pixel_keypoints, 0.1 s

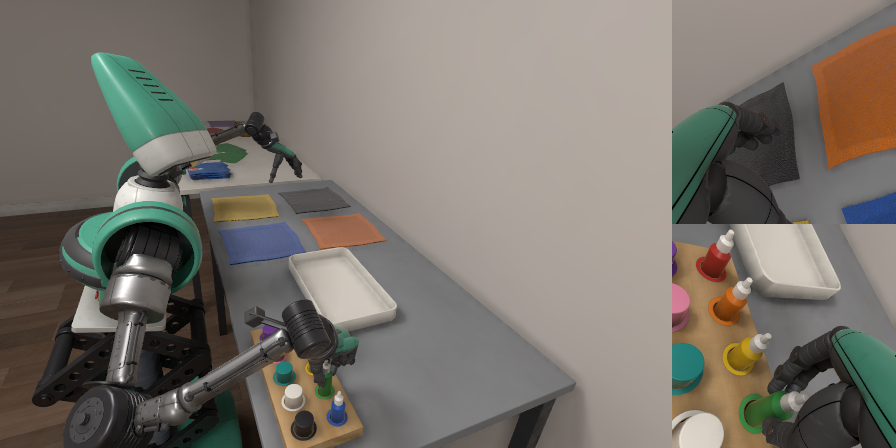R -20 282 702, -2 91 42, 39 -38 84, 17, tips 14 29 124, 24 61 125, 7 62 125, -10 43 56, -22 42 51. L -182 -170 1355, -4 91 42, -80 22 -56, 96, tips 15 12 123, 21 -106 124, 4 -106 125, -13 -107 122, -28 -104 102. Base. Camera 1446, 5 -90 -43

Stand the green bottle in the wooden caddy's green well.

R489650505486731513491718496t501514496i499493498m500491496r500500500l500500500 L449380500 B500500500
